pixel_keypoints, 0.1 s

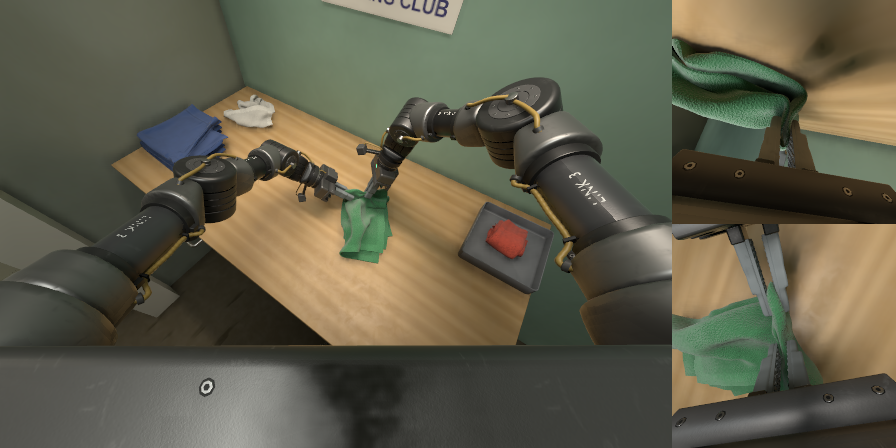R 106 -102 795, -33 59 74, 0 -78 62, 10. L 45 -95 806, 82 36 44, 1 -78 62, 10. Base. Head 0 57. Camera 1533, 0 -54 -84

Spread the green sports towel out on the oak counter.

R548411520531455523530449515 L482432519511452516512459524 B500500500
